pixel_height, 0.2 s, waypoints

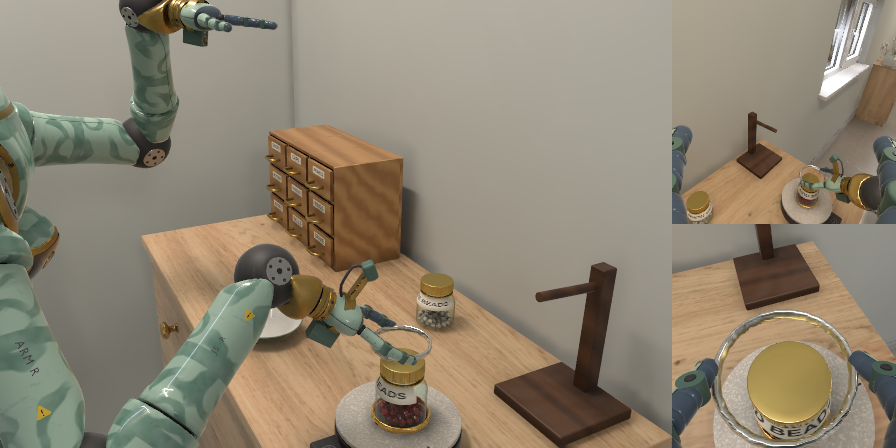R 69 383 625, 82 55 17, 20 0 -98, 62, tips 0 -37 96, 0 36 97. L -110 59 842, 88 12 -46, -46 -4 -89, 83, tips 0 50 96, 0 -49 97. Camera 520, 0 36 93, 100 0 0

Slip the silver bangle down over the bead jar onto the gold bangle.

R398348126500500500485t500534493i500453482 L248025461500500500500
